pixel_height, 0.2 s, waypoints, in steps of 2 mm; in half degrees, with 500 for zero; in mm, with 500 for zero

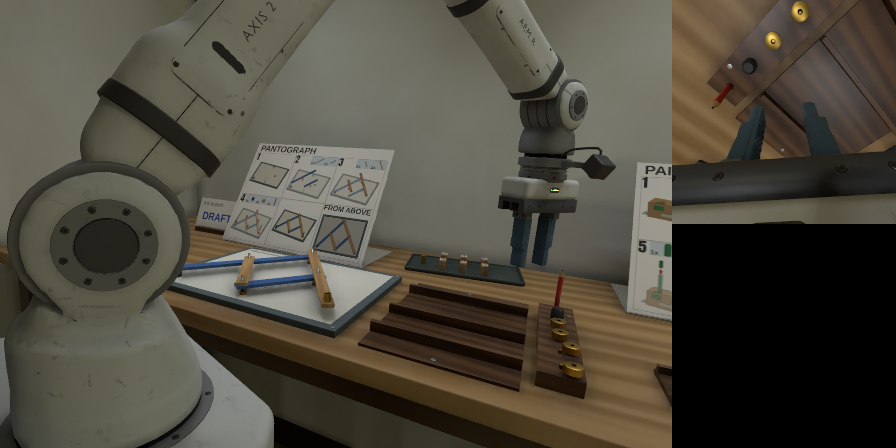R 304 146 592, -1 100 0, -91 -1 -41, 36. Camera 1038, 1 18 98, 100 -5 0

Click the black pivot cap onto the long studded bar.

R557273436500499499500
